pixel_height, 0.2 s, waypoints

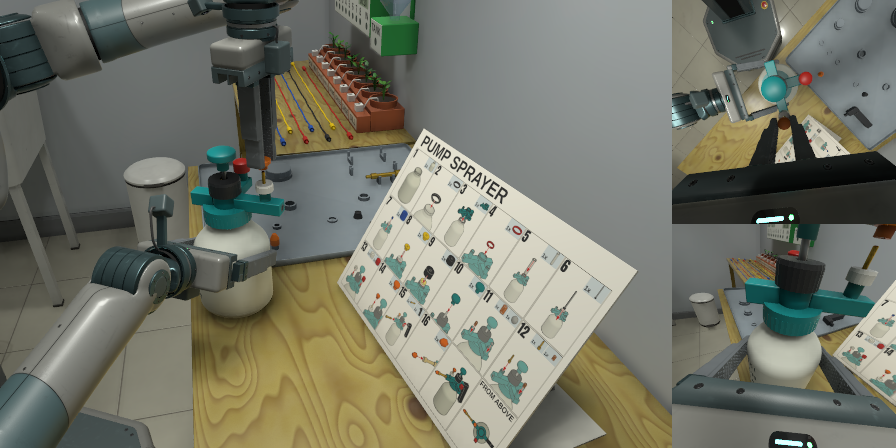R -167 500 755, 28 42 86, 95 0 -31, 117. L -107 324 734, -1 100 0, 40 0 92, 23. Base. Camera 593, 0 51 86, 100 0 0

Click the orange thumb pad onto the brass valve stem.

R233250093500500500490 L261157265499499500477 B500500500
